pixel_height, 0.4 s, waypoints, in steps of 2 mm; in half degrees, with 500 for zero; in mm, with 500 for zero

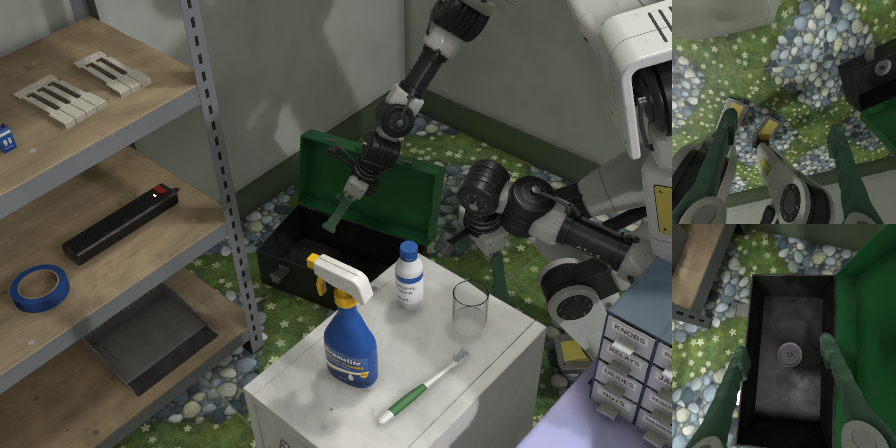R -94 1409 1625, -47 87 15, 31 0 95, 98. L 202 1189 1173, 5 98 17, -42 -13 90, 124. Camera 1661, -5 67 75, 100 7 0

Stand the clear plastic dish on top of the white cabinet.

R337234086500500500500 L478299195500500501500
